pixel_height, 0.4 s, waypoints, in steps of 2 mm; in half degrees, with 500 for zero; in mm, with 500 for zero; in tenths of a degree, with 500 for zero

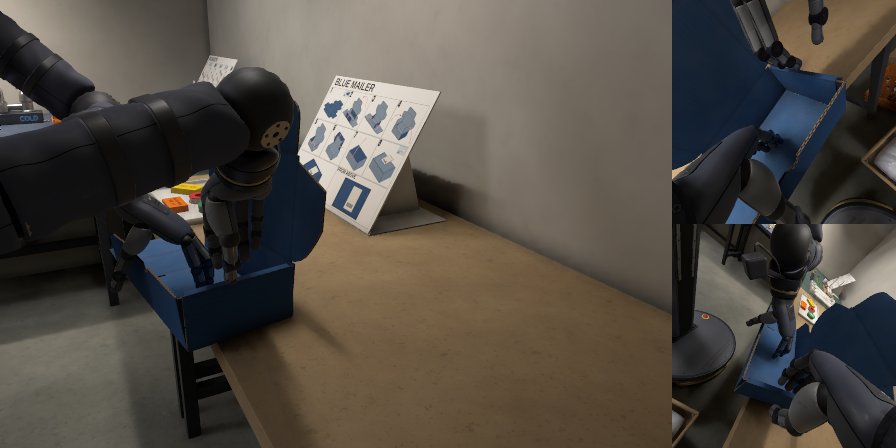R -128 261 568, 0 100 0, -39 0 92, 28, tips 15 25 124, 21 69 125, 5 68 125, -13 69 122, -27 71 109. L -248 343 673, -16 99 -3, -96 -16 -23, 96, tips 15 12 123, 21 -105 124, 4 -107 125, -13 -107 122, -28 -104 102. Base. Camera 1170, 0 34 94, 100 -1 0

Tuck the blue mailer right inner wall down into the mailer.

R229267453500478500501t500500500i500500500m500500500r500501500l500500500 L162293407499501506499t500500501i500500500m503488499r500501500l500500500 B500500500
